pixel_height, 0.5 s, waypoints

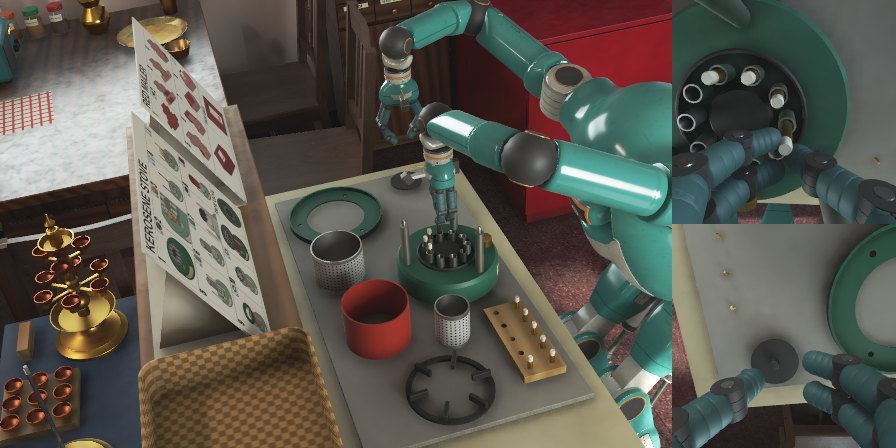R 44 1045 1731, -1 100 0, -98 -1 -19, 25, tips 0 -22 146, 12 20 147, -12 20 147. L 111 1100 1473, 1 100 0, -22 0 98, 0, tips 0 9 145, 12 -10 146, -12 -6 145. Base. Camera 1245, -6 60 80, 99 11 0

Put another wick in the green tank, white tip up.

R401133200500500500501t500500500i500500500m500500500 L442222119500500500499t500497499i500505498m500500500 B500500500
